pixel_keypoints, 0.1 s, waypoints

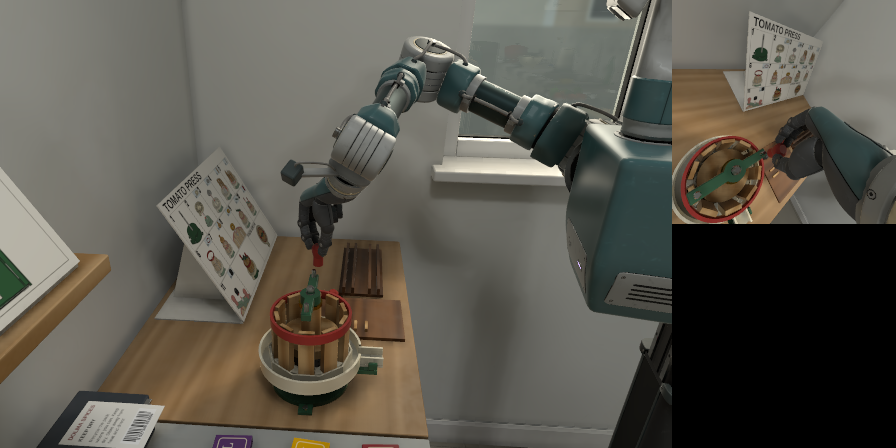R -31 36 808, -2 91 42, -50 -37 78, 16, tips 16 31 124, 24 61 125, 7 63 125, -10 43 56, -22 42 51. Base. Camera 609, 2 -91 -42

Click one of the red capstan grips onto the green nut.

R476431486480535494474527480t501512497i499495499m499494498r500499500l501500500 B500499500
